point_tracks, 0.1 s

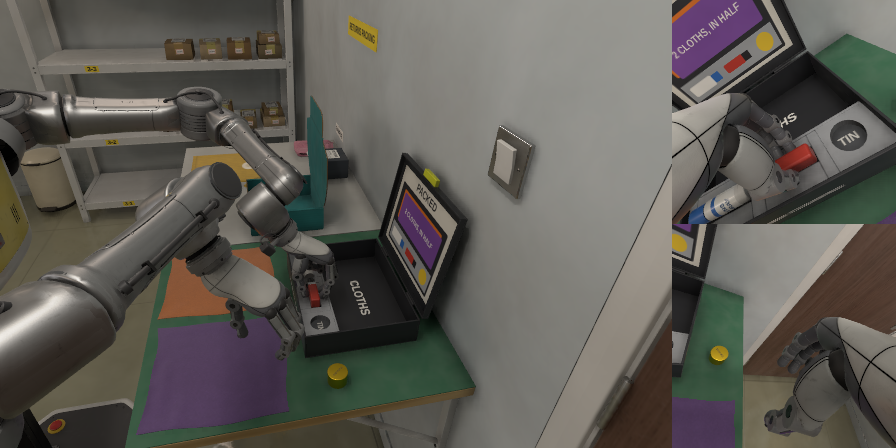R -110 171 659, -2 84 53, 95 18 -24, 57, tips 13 14 134, 25 87 136, 6 88 135, -11 88 131. L -49 149 944, -4 88 47, -97 7 -22, 19, tips 16 -32 134, 27 -67 136, 7 -67 135, -11 -46 60. Base. Camera 701, 2 -85 -53
0: (258.0, 272.9, 0.595)
1: (241.6, 327.4, 0.668)
2: (286.9, 339.2, 0.650)
3: (0.013, 0.014, 0.134)
4: (0.025, 0.087, 0.136)
5: (0.006, 0.088, 0.135)
6: (-0.011, 0.088, 0.131)
10: (313.9, 243.5, 0.888)
11: (304.6, 290.8, 0.940)
12: (321.6, 288.9, 0.948)
13: (0.016, -0.032, 0.134)
14: (0.027, -0.067, 0.136)
15: (0.007, -0.067, 0.135)
16: (-0.011, -0.046, 0.060)
base: (0.000, 0.000, 0.000)

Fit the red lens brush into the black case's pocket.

0: (258.0, 272.9, 0.595)
1: (241.6, 327.4, 0.668)
2: (287.0, 339.2, 0.650)
3: (0.012, 0.014, 0.134)
10: (314.0, 243.5, 0.888)
11: (303.5, 291.0, 0.939)
12: (322.7, 288.8, 0.949)
13: (0.016, -0.029, 0.134)
14: (0.027, -0.070, 0.136)
15: (0.007, -0.071, 0.135)
